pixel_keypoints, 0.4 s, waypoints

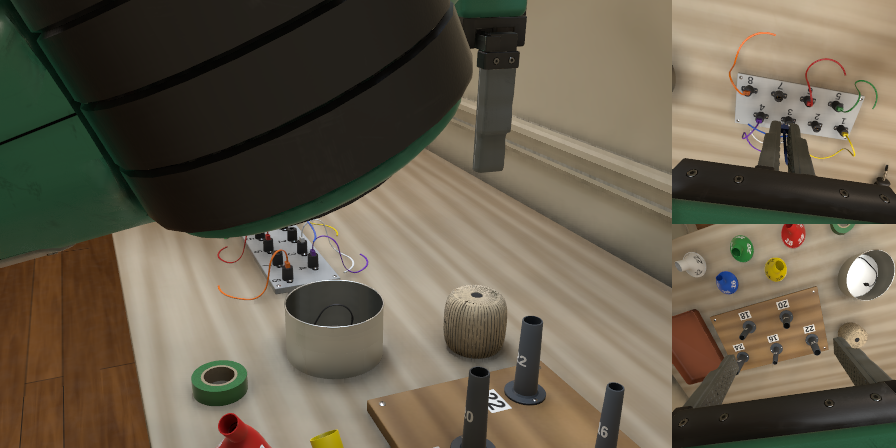R 93 -71 553, 1 93 37, -25 -36 90, 110. L -88 -63 1050, 1 93 38, -34 -35 87, 9. Camera 473, -1 -93 -37

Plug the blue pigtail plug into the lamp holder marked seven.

R626132500654398500587337500 L437385515439497510442503518
